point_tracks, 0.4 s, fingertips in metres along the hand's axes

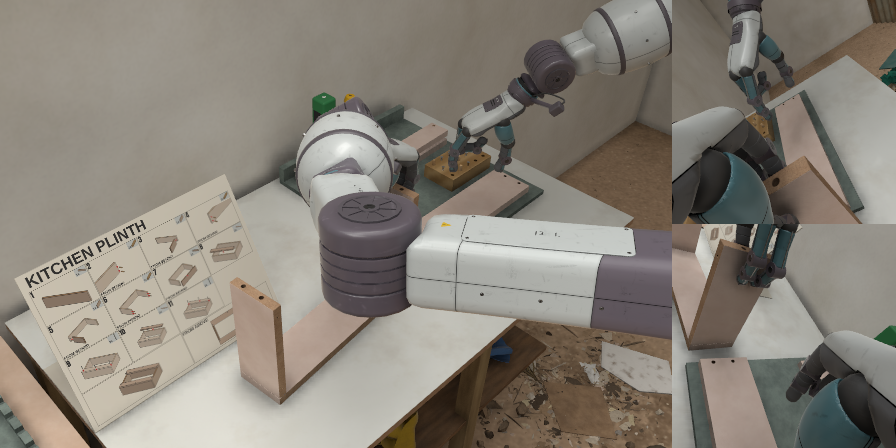R 305 -128 1570, -1 77 64, -100 0 -1, 49, tips 22 12 152, 21 109 155, 8 54 94. L 113 -47 1426, 1 75 66, -64 52 -57, 19, tips 20 -40 152, 30 -79 154, 6 -80 153. Base. Camera 1078, 0 -77 -63
0: (484.6, 115.5, 1.493)
1: (492.7, 163.8, 1.570)
2: (460.7, 163.6, 1.569)
3 thumb: (0.022, 0.012, 0.152)
4 index: (0.021, 0.109, 0.155)
5 middle: (0.008, 0.054, 0.094)
10: (395.5, 149.1, 1.346)
11: (387.0, 204.2, 1.415)
12: (398.9, 194.2, 1.437)
13 thumb: (0.020, -0.040, 0.152)
14 index: (0.030, -0.079, 0.154)
15 middle: (0.006, -0.080, 0.153)
base: (0.000, 0.000, 0.000)

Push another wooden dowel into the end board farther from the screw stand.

0: (483.8, 103.3, 1.528)
1: (486.5, 150.8, 1.606)
2: (464.4, 150.8, 1.605)
3 thumb: (0.024, 0.026, 0.134)
4 index: (0.025, 0.092, 0.135)
5 middle: (0.008, 0.054, 0.093)
10: (393.3, 114.8, 1.280)
11: (380.0, 178.5, 1.340)
12: (402.0, 160.2, 1.380)
13 thumb: (0.022, -0.023, 0.153)
14 index: (0.030, -0.094, 0.154)
15 middle: (0.006, -0.093, 0.155)
